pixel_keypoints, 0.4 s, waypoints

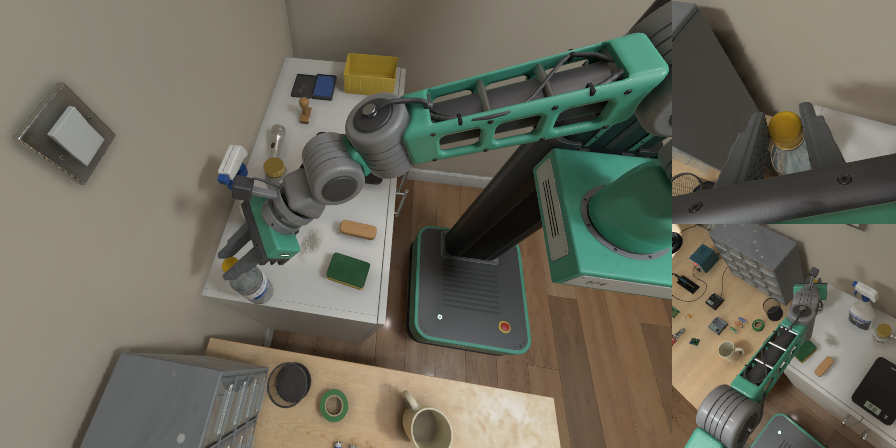R -186 69 507, -69 54 47, -38 -83 40, 30. Camera 706, -2 -43 -90

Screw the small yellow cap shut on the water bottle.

R439534492397569535399553511
